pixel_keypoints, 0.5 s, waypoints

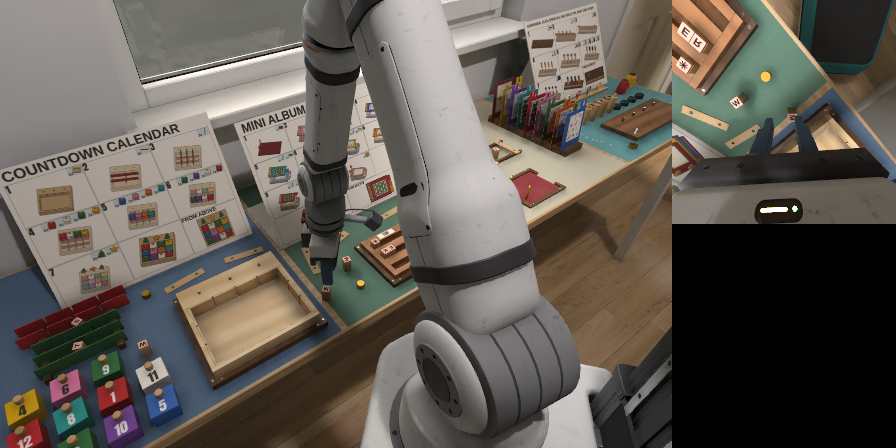R -14 95 824, 3 76 65, -11 65 -75, 30. Base. Camera 1416, -3 -76 -65

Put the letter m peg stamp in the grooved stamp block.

R484512494489566494484593495
